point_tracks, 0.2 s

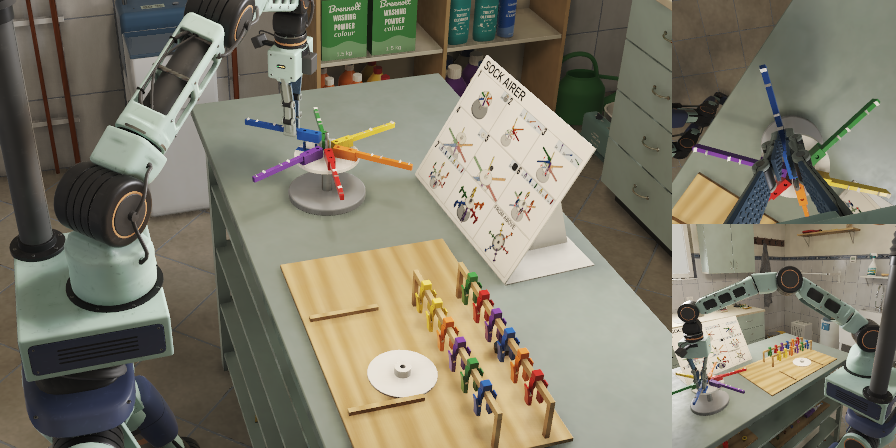R -91 -204 2068, -1 83 55, 36 -51 78, 7. Base. Camera 1980, 0 -83 -55
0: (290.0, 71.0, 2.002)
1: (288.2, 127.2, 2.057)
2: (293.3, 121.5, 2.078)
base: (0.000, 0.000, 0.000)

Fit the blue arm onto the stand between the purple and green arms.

0: (289.6, 72.8, 2.004)
1: (288.4, 128.1, 2.063)
2: (292.3, 123.8, 2.078)
